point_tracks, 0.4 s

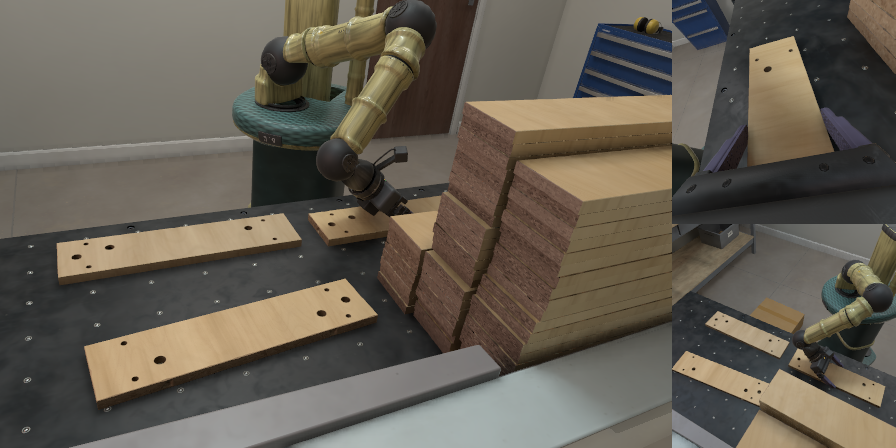R 148 -24 1105, 65 41 64, 42 51 -75, 99. Camera 1402, 10 -86 -51
0: (371.0, 185.0, 1.028)
1: (392.1, 197.6, 1.150)
2: (421.8, 226.0, 1.060)

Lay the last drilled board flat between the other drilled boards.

0: (373.3, 171.7, 1.014)
1: (395.7, 187.0, 1.131)
2: (423.4, 212.5, 1.049)
